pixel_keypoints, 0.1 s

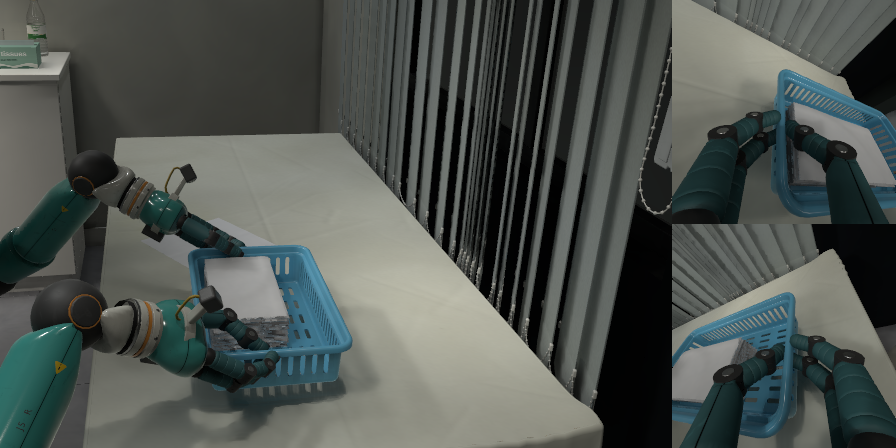R -91 151 887, 73 26 64, 29 72 -63, 0, tips 0 -6 144, 12 14 146, -12 9 146. L -157 41 1147, 86 49 15, 19 -4 -98, 0, tips 0 8 145, 12 -11 146, -12 -7 147. Camera 1315, 4 -92 -38

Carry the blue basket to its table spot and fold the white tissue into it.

R335683507t500518490i500485494m500485493 L327495505396552505396552505t500482490i500515494m500516492
